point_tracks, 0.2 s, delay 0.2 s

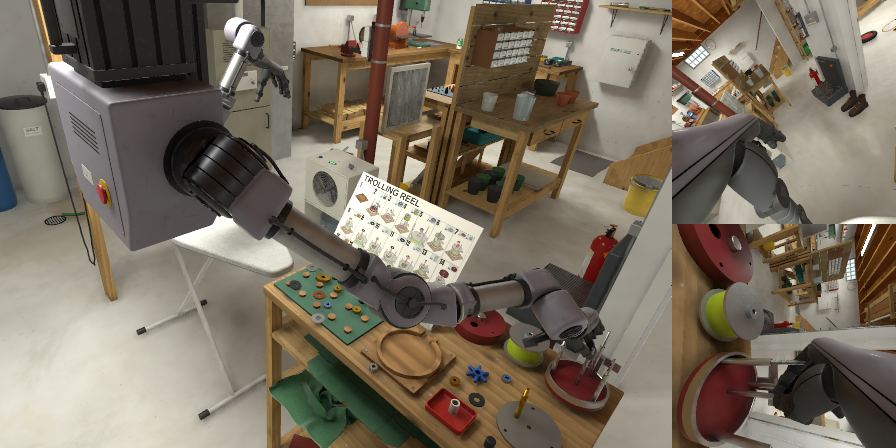R 550 280 963, 59 77 24, 28 -47 83, 0, tips 16 41 123, 21 51 124, 5 55 126, -12 41 57, -27 39 52. L -208 -419 1445, -7 86 51, -73 30 -62, 96, tips 15 12 123, 26 -105 124, 5 -106 125, -16 -106 122, -40 -102 103. Base. Camera 805, 7 -86 -51
0: (561.3, 311.1, 0.934)
1: (587.6, 354.3, 0.954)
2: (585.8, 347.7, 0.971)
3: (0.016, 0.041, 0.123)
4: (0.021, 0.051, 0.124)
5: (0.005, 0.055, 0.126)
6: (-0.012, 0.041, 0.057)
7: (-0.027, 0.039, 0.052)
10: (271.4, 56.8, 1.384)
11: (256.6, 97.5, 1.409)
12: (285.5, 93.1, 1.481)
13: (0.015, 0.012, 0.123)
14: (0.026, -0.105, 0.124)
15: (0.005, -0.106, 0.125)
16: (-0.016, -0.106, 0.122)
17: (-0.040, -0.102, 0.103)
base: (0.000, 0.000, 0.000)

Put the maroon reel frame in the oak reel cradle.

0: (572.4, 279.9, 0.893)
1: (599.9, 325.6, 0.913)
2: (597.9, 319.3, 0.930)
3: (0.018, 0.066, 0.111)
4: (0.020, 0.040, 0.119)
5: (0.005, 0.037, 0.115)
6: (-0.012, 0.043, 0.056)
7: (-0.027, 0.039, 0.051)
10: (271.6, 56.8, 1.384)
11: (256.8, 97.5, 1.409)
12: (285.7, 93.1, 1.481)
